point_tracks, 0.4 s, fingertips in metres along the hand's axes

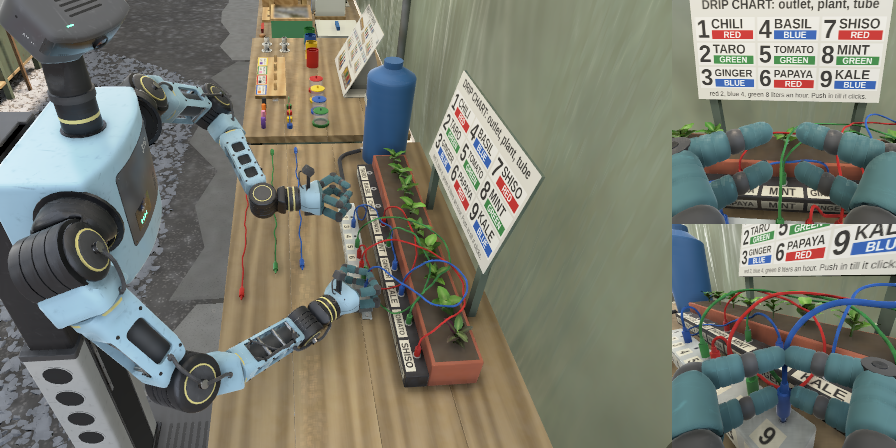R 84 123 1175, 70 -43 57, 71 44 -55, 0, tips 19 -6 108, 19 7 109, -19 12 108, -19 -12 108. L 44 -69 1211, 99 -6 13, 14 63 -76, 16, tips 19 16 109, 19 -16 109, -19 -17 109, -19 17 109. Base. Camera 926, 3 -77 -63
0: (335.0, 301.1, 1.107)
1: (367.4, 272.7, 1.181)
2: (373.7, 276.9, 1.170)
3 thumb: (0.019, -0.006, 0.108)
4 index: (0.019, 0.007, 0.109)
5 middle: (-0.019, 0.012, 0.108)
6 ring: (-0.019, -0.012, 0.108)
10: (304.1, 197.4, 1.196)
11: (354.4, 199.0, 1.197)
12: (351.9, 190.2, 1.225)
13 thumb: (0.019, 0.016, 0.109)
14 index: (0.019, -0.016, 0.109)
15 middle: (-0.019, -0.017, 0.109)
16 ring: (-0.019, 0.017, 0.109)
base: (0.000, 0.000, 0.000)

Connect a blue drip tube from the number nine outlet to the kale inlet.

0: (334.9, 302.7, 1.110)
1: (367.2, 274.3, 1.184)
2: (373.6, 278.5, 1.173)
3 thumb: (0.019, -0.001, 0.106)
4 index: (0.019, 0.000, 0.104)
5 middle: (-0.019, 0.004, 0.104)
6 ring: (-0.019, -0.005, 0.103)
10: (304.2, 197.4, 1.196)
11: (354.4, 199.0, 1.197)
12: (351.9, 190.2, 1.225)
14 index: (0.019, -0.016, 0.108)
16 ring: (-0.019, 0.016, 0.109)
